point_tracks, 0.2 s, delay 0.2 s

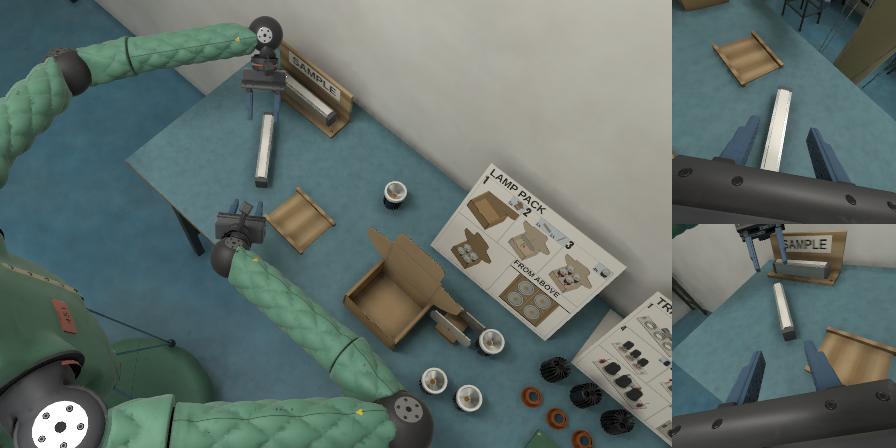R -215 -45 1434, 6 -56 82, 99 11 1, 48. L -193 -286 1554, -7 93 35, -100 -7 -2, 58. Base. Camera 1470, 5 -39 -92
0: (237.6, 233.1, 1.335)
1: (233.3, 203.2, 1.434)
2: (260.9, 206.2, 1.434)
10: (263.6, 69.0, 1.512)
11: (247.6, 114.3, 1.553)
12: (276.8, 116.4, 1.555)
base: (0.000, 0.000, 0.000)

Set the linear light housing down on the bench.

done
